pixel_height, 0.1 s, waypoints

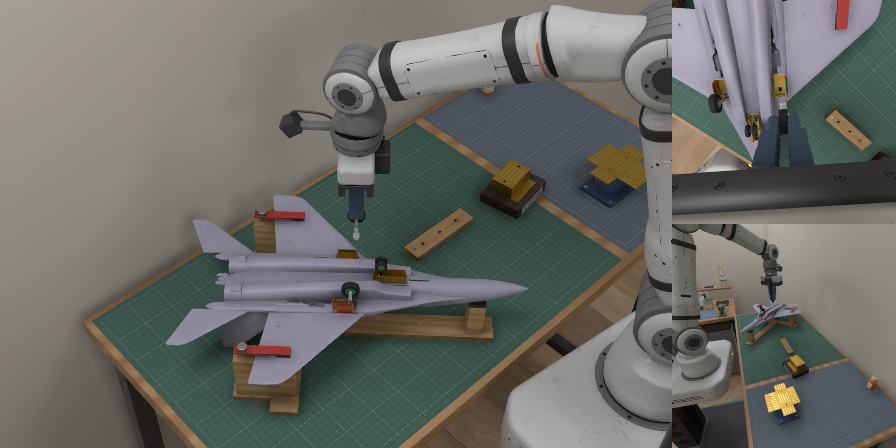R 27 921 929, 1 100 0, 4 0 100, 8. Camera 1131, 0 72 70, 100 0 0

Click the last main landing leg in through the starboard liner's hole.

R352215196499502500492
